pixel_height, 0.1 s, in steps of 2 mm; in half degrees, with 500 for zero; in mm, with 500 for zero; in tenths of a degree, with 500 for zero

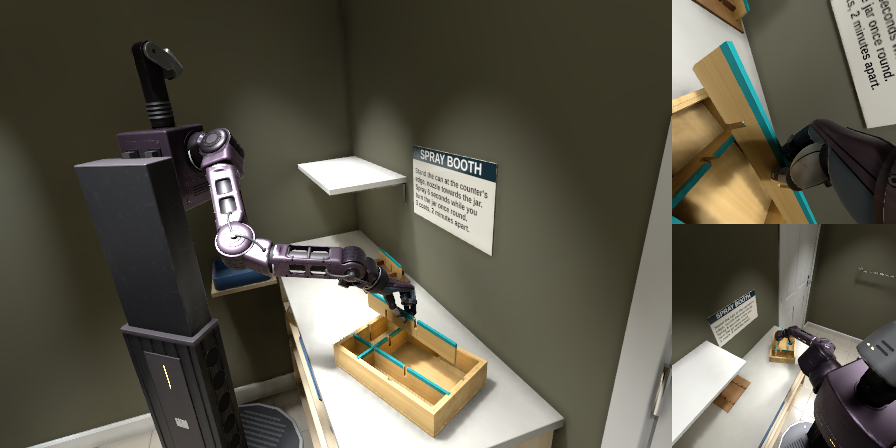R 121 526 751, 28 91 -30, 78 -4 62, 1, tips 12 33 104, 19 47 105, 5 46 105, -8 36 47, -19 35 43. Base. Camera 1510, -3 34 94, 100 9 0

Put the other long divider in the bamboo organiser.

R408323491500498500499t503515495i499492497m500493497r500500500l500500500 B500500500
